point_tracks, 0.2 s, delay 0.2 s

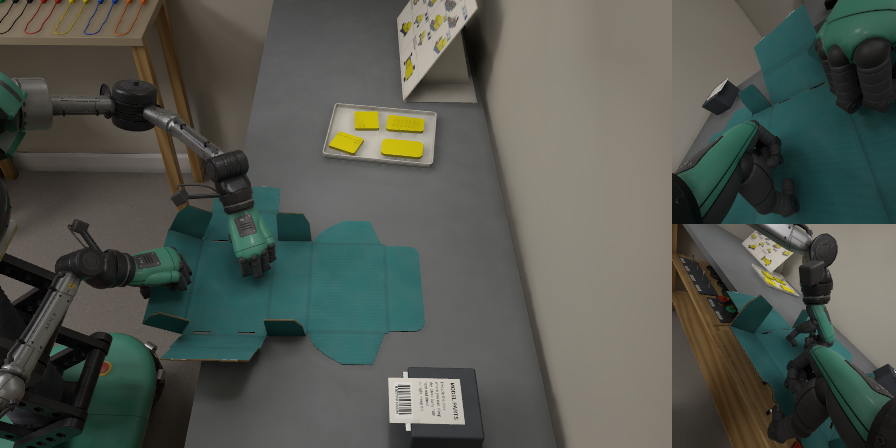R -313 113 1195, 12 55 83, 85 -49 20, 10, tips 16 14 108, 20 35 72, 6 44 74, -10 40 66, -21 39 59. L -172 100 1233, 4 71 71, -38 -64 66, 8, tips 15 -17 106, 20 -35 72, 6 -44 74, -10 -40 66, -22 -39 60. Base. Camera 973, -1 -68 -73
0: (150.3, 249.8, 1.096)
1: (166.3, 285.6, 1.193)
2: (180.3, 277.7, 1.198)
3: (0.016, 0.014, 0.108)
4: (0.020, 0.035, 0.072)
5: (0.006, 0.044, 0.074)
6: (-0.010, 0.040, 0.066)
7: (-0.021, 0.039, 0.059)
10: (239.9, 231.1, 1.148)
11: (246.6, 268.2, 1.242)
12: (250.6, 277.8, 1.224)
13: (0.015, -0.017, 0.106)
14: (0.020, -0.035, 0.072)
15: (0.006, -0.044, 0.074)
16: (-0.010, -0.040, 0.066)
17: (-0.022, -0.039, 0.060)
base: (0.000, 0.000, 0.000)

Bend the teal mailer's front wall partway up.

0: (164.4, 238.1, 1.072)
1: (179.4, 275.5, 1.168)
2: (193.1, 267.9, 1.174)
3: (0.016, 0.015, 0.107)
6: (-0.010, 0.040, 0.067)
7: (-0.021, 0.039, 0.060)
10: (241.4, 236.4, 1.159)
11: (247.3, 273.0, 1.253)
12: (251.5, 283.1, 1.234)
13: (0.016, -0.015, 0.108)
14: (0.020, -0.035, 0.073)
15: (0.007, -0.044, 0.075)
16: (-0.011, -0.040, 0.066)
17: (-0.021, -0.039, 0.060)
